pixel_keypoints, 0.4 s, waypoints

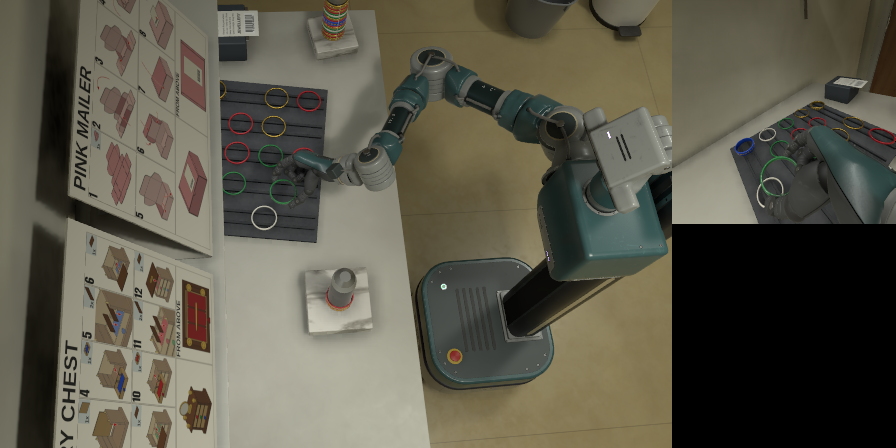R -112 -74 1511, -64 61 47, -56 -79 27, 36, tips 15 11 125, 15 81 125, 6 43 68, -10 41 60, -21 41 54. Base. Camera 1514, 8 -36 -93

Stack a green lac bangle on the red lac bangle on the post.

R503421434488505430470489424t501506499i500495500m500500500r500500501l500500500 B500500500
